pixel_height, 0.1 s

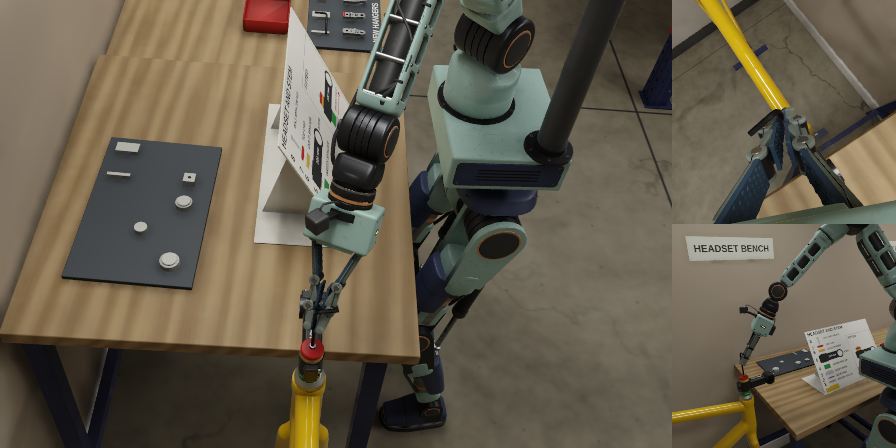R 49 927 631, -18 86 -48, -94 0 35, 4. Base. Camera 1167, 6 75 66, 100 -8 0

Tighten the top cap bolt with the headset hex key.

R318319232502518499496 B500500500
